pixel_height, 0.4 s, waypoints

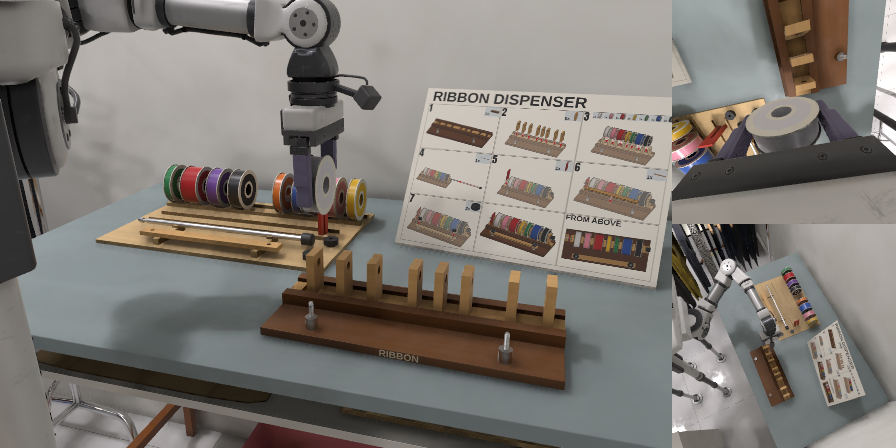R -30 222 777, 1 100 0, -34 0 -94, 83. Base. Camera 383, -1 33 94, 100 2 0

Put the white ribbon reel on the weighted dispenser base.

R328216136501500502495 B500500500
